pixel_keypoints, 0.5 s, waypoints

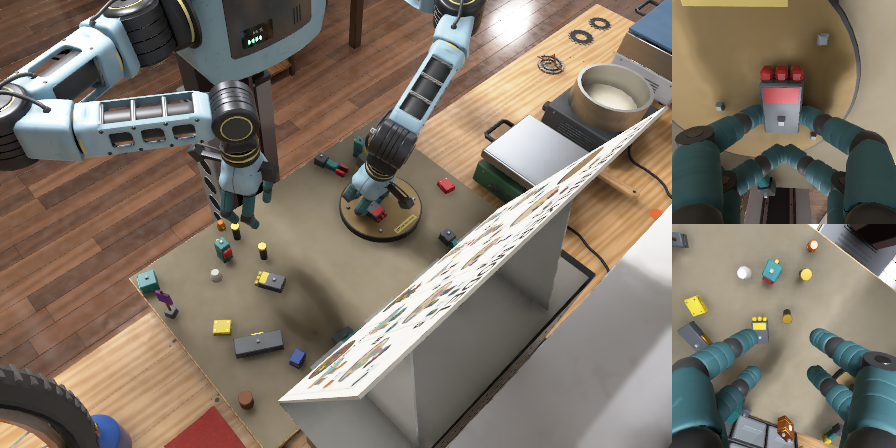R -149 -30 940, -2 58 81, 28 -78 56, 42, tips 19 -29 131, 19 29 131, -19 29 131, -19 -29 131. L 59 -50 1125, -17 40 90, -72 58 -39, 23, tips 18 18 129, 19 -21 131, -19 -5 126, -19 5 126. Base. Camera 1796, 2 -58 -81

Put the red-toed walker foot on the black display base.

R416452531416537526430492528t500500500i500501500m500501500r500499500 L541420499519472498535452500t500504500i500496500m500496500r500504500 B500500500
